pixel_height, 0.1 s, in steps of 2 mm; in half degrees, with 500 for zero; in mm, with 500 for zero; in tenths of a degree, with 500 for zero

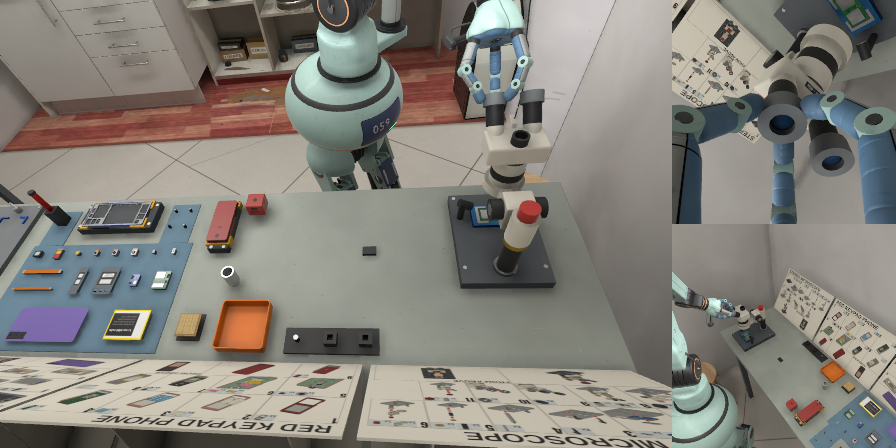R 226 417 578, -4 70 -71, 98 17 12, 32, tips 0 -25 146, 20 11 146, -21 12 146. Base. Camera 1514, -10 79 61, 99 13 0

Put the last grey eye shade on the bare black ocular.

R494094549500500500486t500499500i499500500m501500500 B500500500
